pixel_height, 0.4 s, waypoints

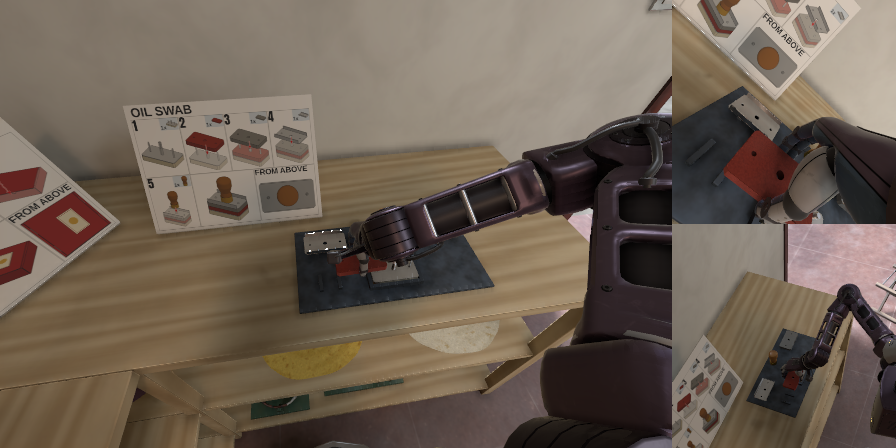R 46 462 350, -1 100 0, -15 0 99, 51, tips 13 5 105, 20 69 105, 6 69 105, -8 34 49, -18 34 44. Camera 542, 0 72 69, 100 0 0

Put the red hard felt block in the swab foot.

R394251083500500500485t500516499i500493500m500492498r500500500l500501499
